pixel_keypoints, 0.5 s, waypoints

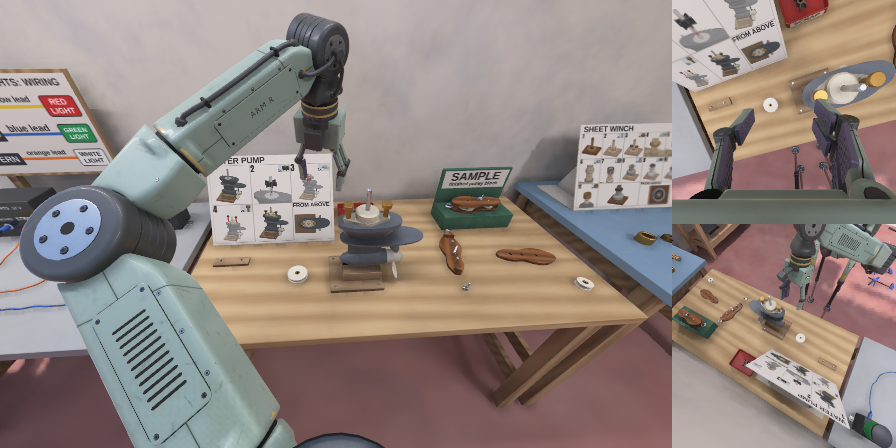R -31 -107 552, -2 61 79, 97 22 -14, 75. Base. Head 2 37. Camera 1362, 0 -80 -60

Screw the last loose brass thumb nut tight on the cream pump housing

R420397425412433465458438496 B500500500
